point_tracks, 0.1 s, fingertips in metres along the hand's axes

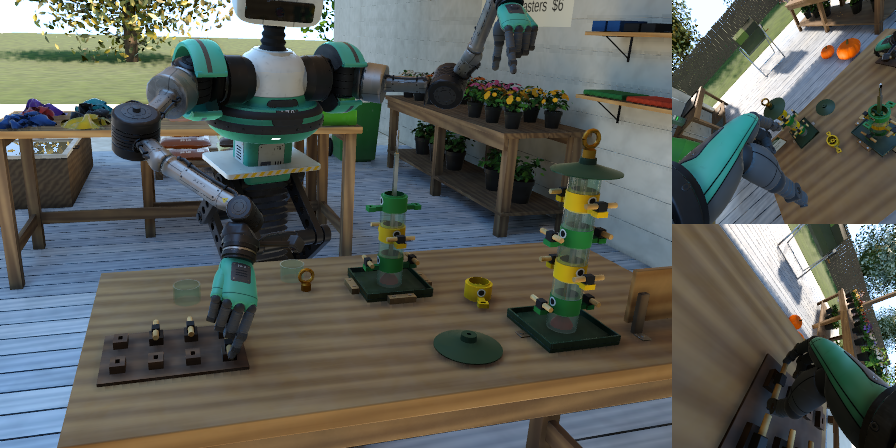R -179 199 1020, -30 93 22, 27 30 -91, 39, tips 15 10 125, 15 83 126, 7 44 71, -10 40 63, -21 39 57. L 366 -341 1300, -3 95 30, -7 -31 95, 72, tips 15 12 123, 15 -106 124, 6 -43 74, -10 -40 66, -21 -39 60. Base. Camera 546, 3 -95 -31
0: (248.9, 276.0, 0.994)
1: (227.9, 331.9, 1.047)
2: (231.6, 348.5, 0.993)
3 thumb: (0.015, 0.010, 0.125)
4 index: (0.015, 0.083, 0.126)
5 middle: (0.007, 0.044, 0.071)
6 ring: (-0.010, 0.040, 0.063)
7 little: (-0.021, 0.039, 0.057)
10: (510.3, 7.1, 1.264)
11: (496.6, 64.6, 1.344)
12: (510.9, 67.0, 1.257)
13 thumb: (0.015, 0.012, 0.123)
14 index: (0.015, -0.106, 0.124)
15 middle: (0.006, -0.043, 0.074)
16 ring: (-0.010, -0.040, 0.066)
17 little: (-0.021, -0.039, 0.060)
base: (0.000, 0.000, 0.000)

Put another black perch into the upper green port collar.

0: (249.1, 269.5, 0.991)
1: (228.4, 327.8, 1.037)
2: (231.2, 340.0, 0.997)
3 thumb: (0.016, 0.017, 0.124)
4 index: (0.016, 0.076, 0.126)
5 middle: (0.007, 0.044, 0.068)
6 ring: (-0.010, 0.040, 0.060)
7 little: (-0.020, 0.040, 0.055)
10: (510.3, 7.1, 1.264)
11: (496.7, 64.6, 1.344)
12: (510.9, 67.0, 1.257)
14 index: (0.016, -0.106, 0.124)
